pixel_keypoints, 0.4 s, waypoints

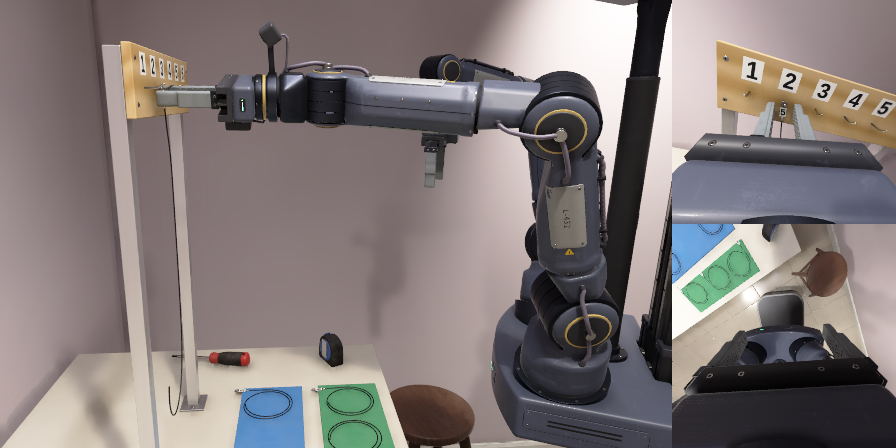R 217 -102 1101, -1 97 24, 34 -22 92, 110. L -235 -179 701, -100 1 -9, -9 -42 90, 26. Camera 1395, 1 -97 -24

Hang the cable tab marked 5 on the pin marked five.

R600347500592436500601424500 L419310499336304496330313502
